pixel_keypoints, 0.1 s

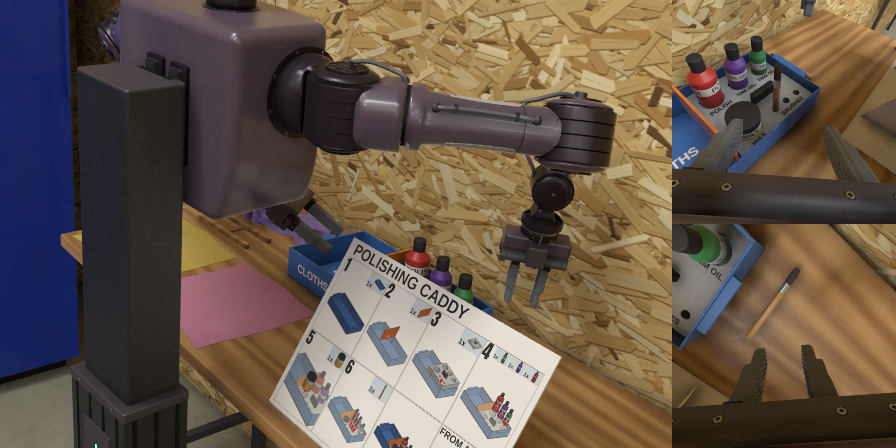R 321 125 1547, -15 90 41, 98 19 -6, 34. L -10 25 1640, 76 65 5, -25 36 -90, 80. Base. Camera 846, 8 -92 -39

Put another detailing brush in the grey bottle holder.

R697519509666606509696618505 L444456500
